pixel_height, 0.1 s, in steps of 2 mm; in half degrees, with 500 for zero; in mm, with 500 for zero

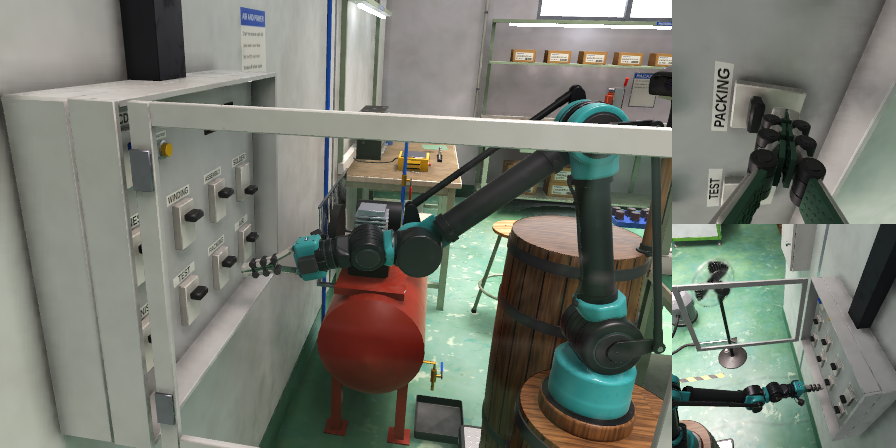R -171 463 1026, -96 26 10, 26 97 -2, 0. Camera 1521, 1 33 94, 100 -3 0

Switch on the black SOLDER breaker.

R259253540500503500501
